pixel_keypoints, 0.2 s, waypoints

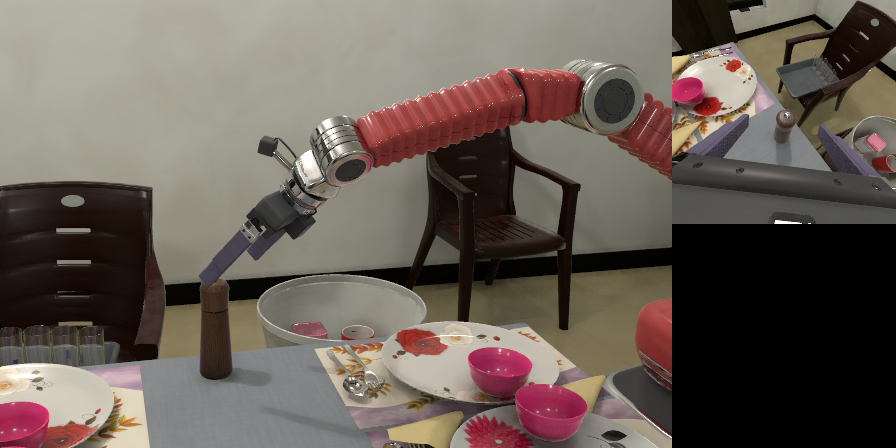R -163 62 1251, -63 61 48, 43 -25 87, 128. Camera 1378, 3 -96 -29

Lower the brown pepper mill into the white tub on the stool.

R426521526365602542400572508
